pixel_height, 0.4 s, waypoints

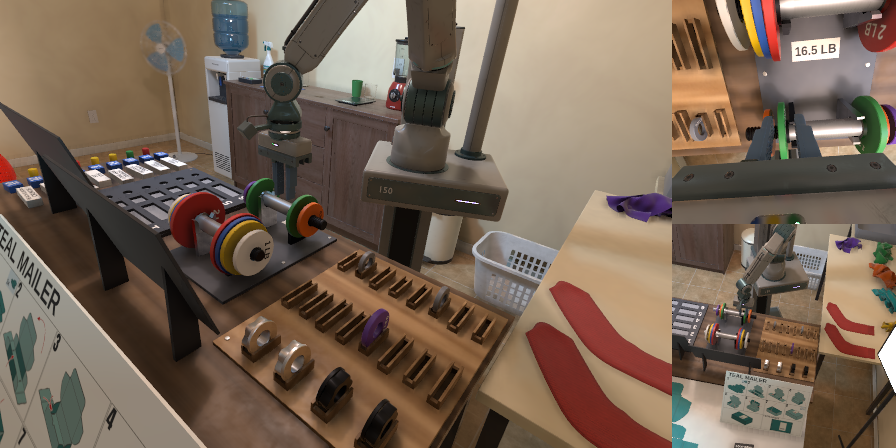R -89 322 748, 1 100 0, -77 1 64, 24. Base. Camera 471, 3 47 88, 100 -7 0

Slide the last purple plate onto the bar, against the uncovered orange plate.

R319226135 B500500500
